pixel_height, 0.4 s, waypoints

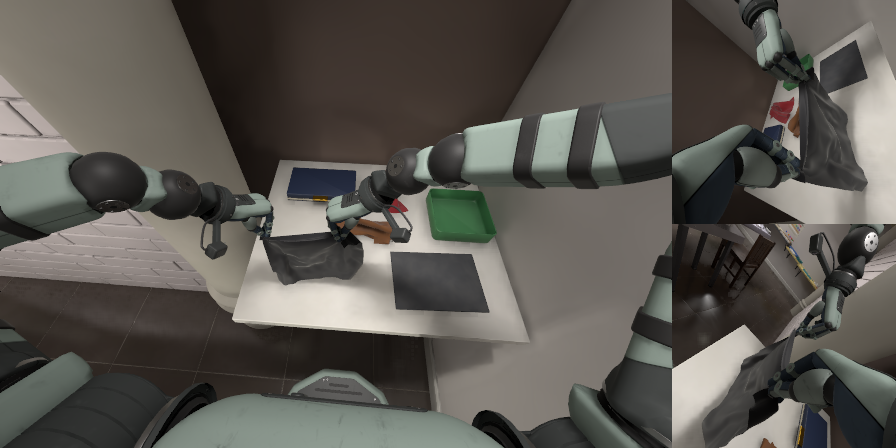R 13 446 292, -1 100 0, -99 -1 14, 0, tips 16 39 105, 22 46 107, 5 38 104, -9 36 47. L -151 447 299, 0 100 0, -74 0 -67, 0, tips 12 -36 105, 21 -41 105, 5 -39 105, -8 -36 47. Base. Head 5 54. Camera 670, 0 81 58, 100 0 0

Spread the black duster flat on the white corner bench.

R342226254500502500500t502534481i493481492m498487491r500499500 L259223254500513500500t505467481i494515492m497514490r500501501 B500500500
